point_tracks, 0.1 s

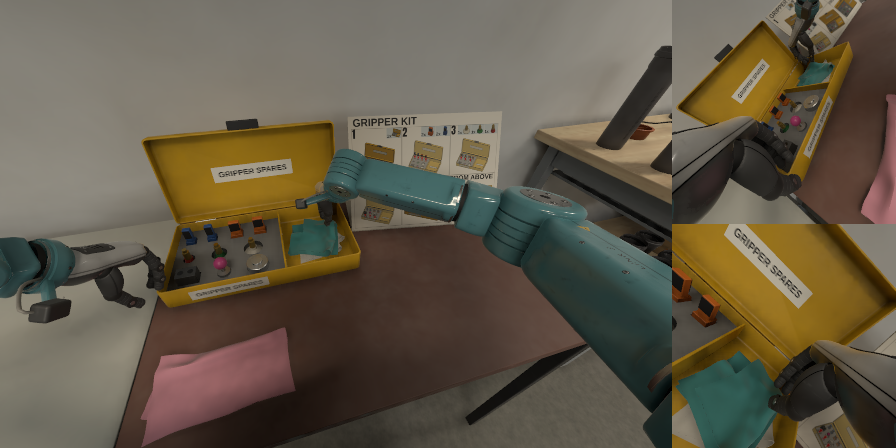R -26 -16 657, -2 72 70, -25 -68 69, 12, tips 15 33 124, 21 60 125, 4 60 125. L -327 118 444, 1 75 66, -25 64 -73, 20, tips 15 -29 124, 21 -65 126, 4 -64 125. Base. Head -14 41. Camera 493, 0 -75 -66
0: (324.3, 177.3, 0.574)
1: (326.3, 220.9, 0.646)
2: (323.5, 212.6, 0.668)
3: (0.015, 0.033, 0.124)
4: (0.021, 0.060, 0.125)
5: (0.004, 0.060, 0.125)
10: (104.2, 242.2, 0.365)
11: (136.1, 301.0, 0.430)
12: (154.5, 281.5, 0.459)
13: (0.015, -0.029, 0.124)
14: (0.021, -0.065, 0.126)
15: (0.004, -0.064, 0.125)
base: (0.000, 0.000, 0.000)
head: (-0.250, 0.720)

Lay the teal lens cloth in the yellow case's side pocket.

0: (324.7, 179.5, 0.577)
1: (326.8, 222.6, 0.650)
2: (324.0, 214.3, 0.672)
3: (0.015, 0.034, 0.125)
5: (0.004, 0.061, 0.125)
10: (104.2, 242.2, 0.365)
11: (136.1, 301.1, 0.429)
12: (154.6, 281.6, 0.459)
13: (0.015, -0.028, 0.125)
15: (0.004, -0.065, 0.126)
head: (-0.252, 0.720)
